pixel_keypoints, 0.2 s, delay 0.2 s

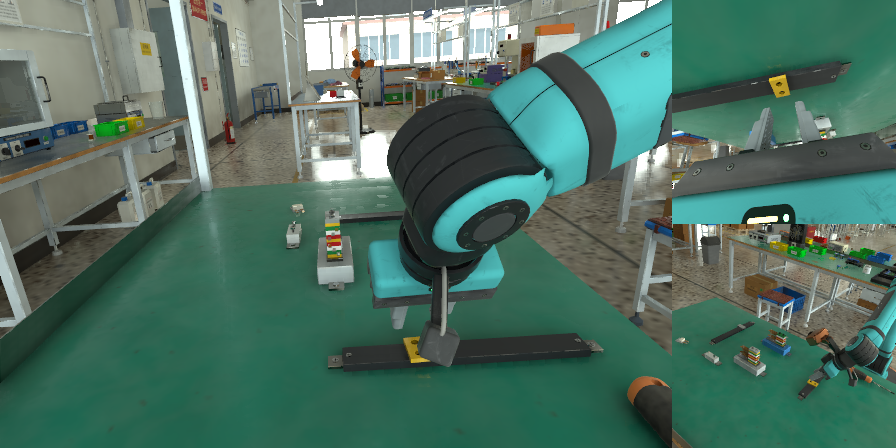R 88 98 479, 1 59 81, -100 8 -4, 32. Base. Camera 314, -6 -94 -33

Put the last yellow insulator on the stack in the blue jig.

R597561507
